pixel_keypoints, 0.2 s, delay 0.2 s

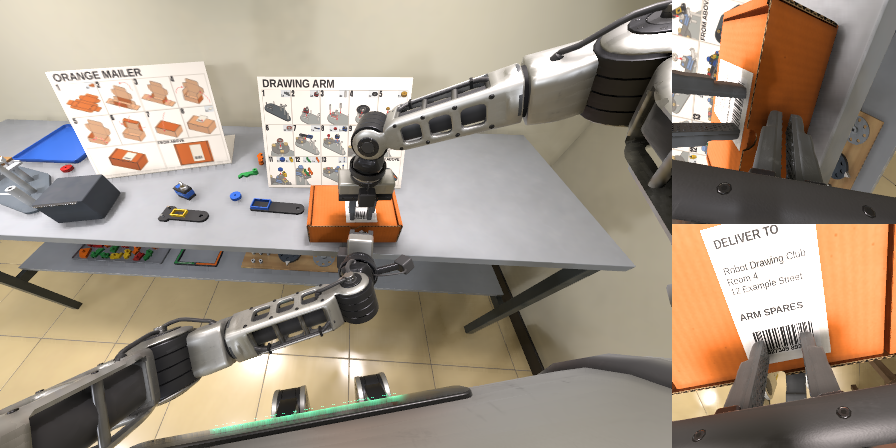R 60 -24 543, 0 59 81, 100 -1 1, 30. L 64 35 541, 16 -38 91, 1 92 38, 6. Base. Head -8 52. Camera 492, 0 -62 -78

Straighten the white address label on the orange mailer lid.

R557398384530462414559462414 L473565432497536444496505417 B500500500
